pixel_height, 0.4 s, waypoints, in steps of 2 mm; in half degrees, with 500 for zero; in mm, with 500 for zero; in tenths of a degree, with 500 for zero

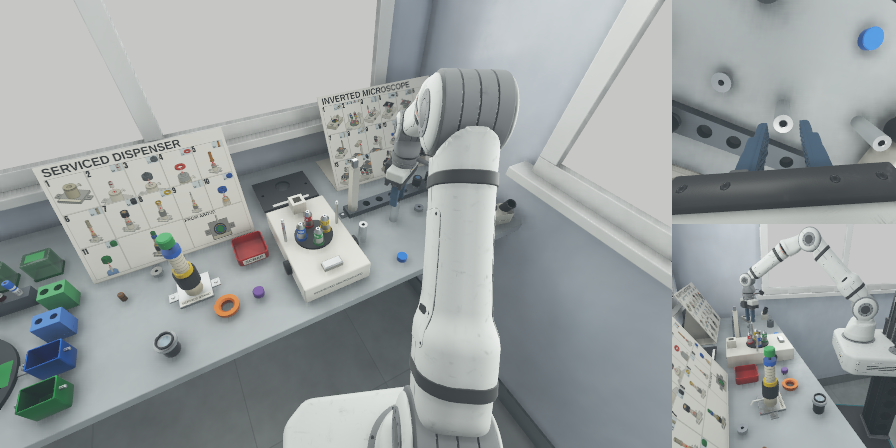R 176 586 669, -1 100 -1, -55 -2 -84, 34. Base. Camera 1525, 0 72 69, 100 0 0

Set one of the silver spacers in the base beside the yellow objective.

R396198468501500500500 B500500500
